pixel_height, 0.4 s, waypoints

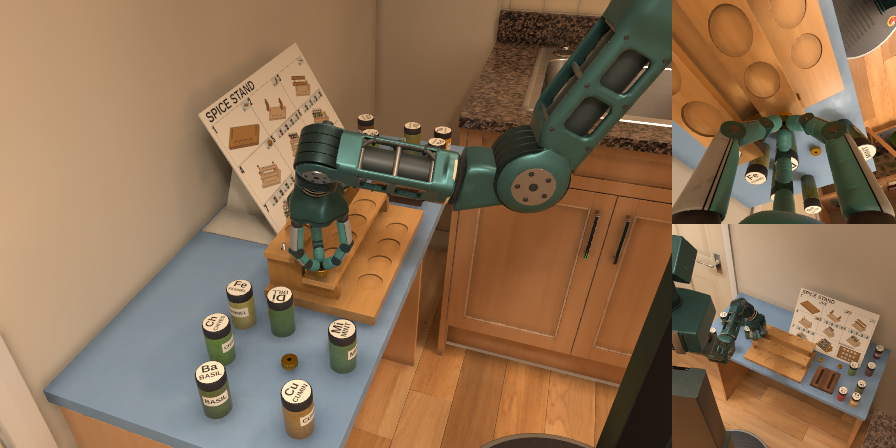R -42 585 735, 0 100 -1, 18 -1 -98, 8, tips 0 -12 152, 11 6 151, -10 6 151. Base. Camera 680, -2 57 82, 100 3 0

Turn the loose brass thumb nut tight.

R320257098501536499503t500500500i502501501m498501501 B500500500
